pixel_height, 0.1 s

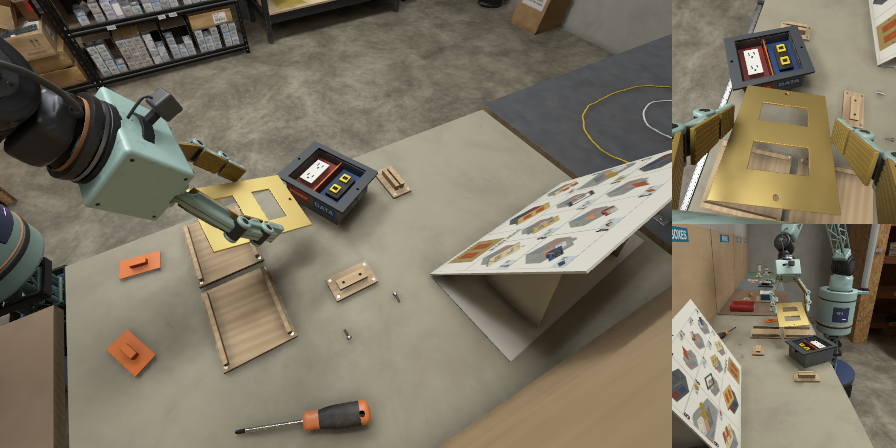R -148 416 341, 45 82 34, 54 6 -84, 135. Base. Camera 570, -1 82 57, 100 1 0

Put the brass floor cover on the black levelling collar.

R263189157492522504486 B500500500
